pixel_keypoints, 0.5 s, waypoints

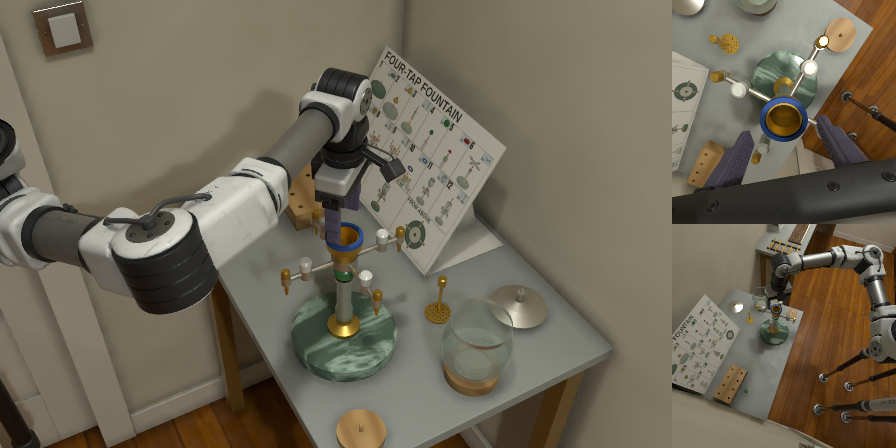R 12 -8 1149, 1 74 67, -36 63 -69, 73. Base. Camera 1063, 0 -74 -67

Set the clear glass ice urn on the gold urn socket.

R506399500517464500496520500 B515487500
